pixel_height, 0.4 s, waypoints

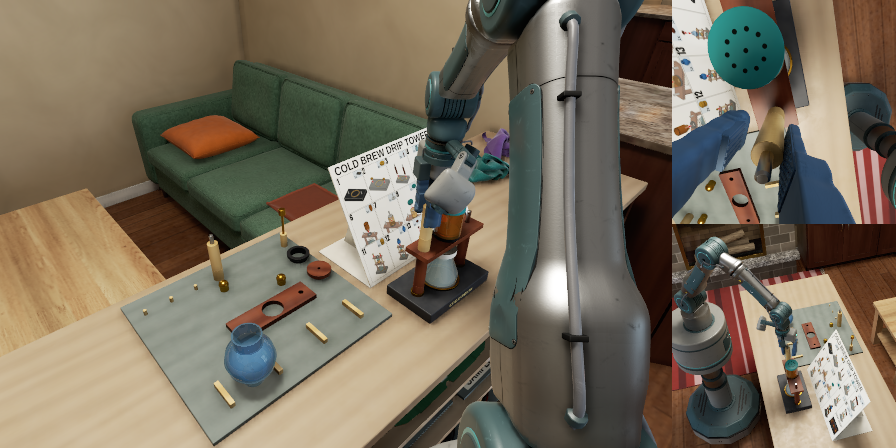R 188 478 719, -1 100 0, 20 0 -98, 34. Base. Camera 713, 0 56 83, 100 0 0

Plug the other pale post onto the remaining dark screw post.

R433200281499500500500 B500499500
